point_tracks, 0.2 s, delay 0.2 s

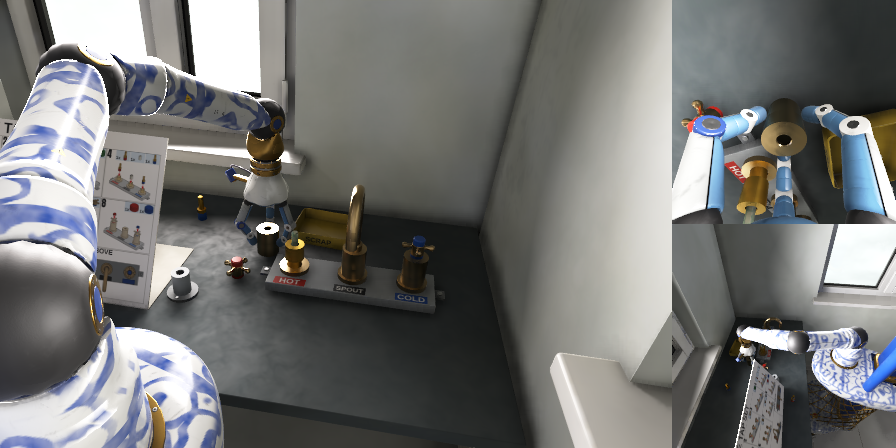R -144 24 953, -6 86 51, 86 -22 46, 47, tips 0 -31 146, 27 16 146, -28 16 146. Base. Camera 564, 6 -85 -52
0: (265.4, 182.9, 0.892)
1: (251.5, 238.0, 0.938)
2: (281.2, 230.7, 0.969)
3: (0.000, -0.031, 0.146)
4: (0.027, 0.016, 0.146)
5: (-0.028, 0.016, 0.146)
base: (0.000, 0.000, 0.000)

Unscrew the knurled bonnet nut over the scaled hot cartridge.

0: (265.3, 178.5, 0.887)
1: (249.5, 234.5, 0.931)
2: (282.9, 226.4, 0.966)
3: (0.000, -0.035, 0.146)
4: (0.031, 0.018, 0.146)
5: (-0.031, 0.019, 0.146)
